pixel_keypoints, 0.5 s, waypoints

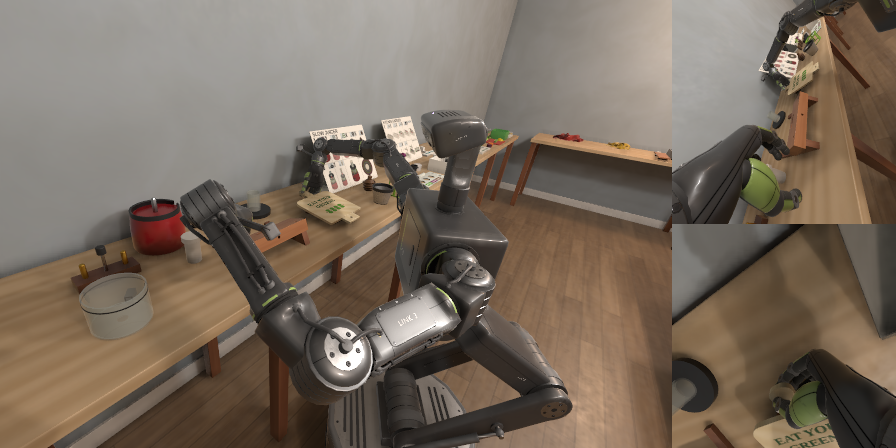R -139 -133 1342, -33 73 -60, -3 62 78, 5, tips 15 36 123, 22 56 125, 4 57 125, -12 58 122, -28 55 109. L -225 48 700, -30 70 65, -18 62 -76, 50, tips 15 -14 124, 23 -79 126, 6 -79 125, -10 -40 66, -21 -39 60. Base. Camera 548, 8 -89 -45

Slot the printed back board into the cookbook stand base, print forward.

R487404465476420452476423443t503529487i497484493m500492496r501496498l500500500 L404471499391549496406514503t500500500i500500500m500500500r500500499l500500500
